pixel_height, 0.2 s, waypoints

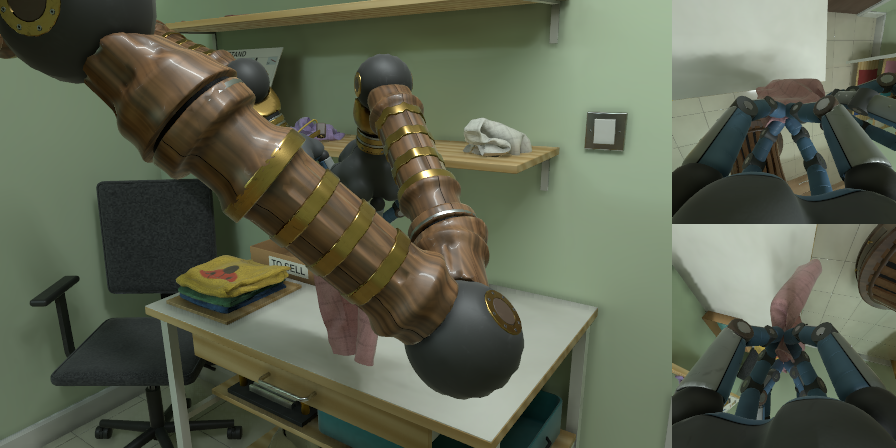R 35 292 955, -11 90 42, -98 -3 -18, 6, tips 0 -14 175, 10 1 173, 1 12 174, -10 -4 174. L -35 289 1008, 43 90 -1, 90 -43 8, 5, tips 0 13 175, 10 3 173, -2 -12 174, -12 0 175. Base. Camera 617, -1 28 96, 100 4 0

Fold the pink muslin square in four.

R355238318496500503494t500514491i477499484m499477484r522503484 L315230318497499503495t500485490i478496485m502524483r525500482 B500500500
